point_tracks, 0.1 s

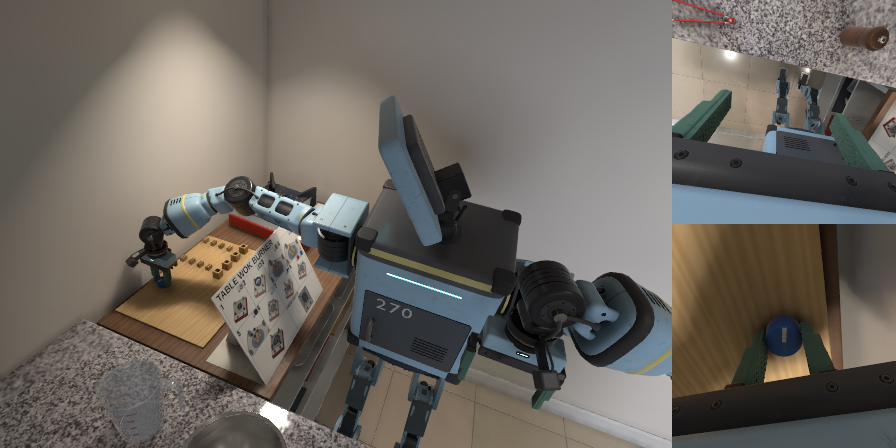R -590 193 1285, -10 83 54, -92 -28 26, 36. L 273 270 631, -10 83 54, -92 -29 27, 110. Base. Camera 1825, 10 -84 -54
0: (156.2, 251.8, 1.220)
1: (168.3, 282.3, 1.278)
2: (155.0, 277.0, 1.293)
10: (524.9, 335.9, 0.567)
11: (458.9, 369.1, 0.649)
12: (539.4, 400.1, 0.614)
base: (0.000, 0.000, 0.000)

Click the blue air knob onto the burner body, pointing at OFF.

0: (159.6, 241.1, 1.208)
1: (167.1, 270.9, 1.270)
2: (162.6, 268.8, 1.276)
10: (525.1, 335.8, 0.567)
11: (459.0, 369.0, 0.649)
12: (539.5, 400.0, 0.614)
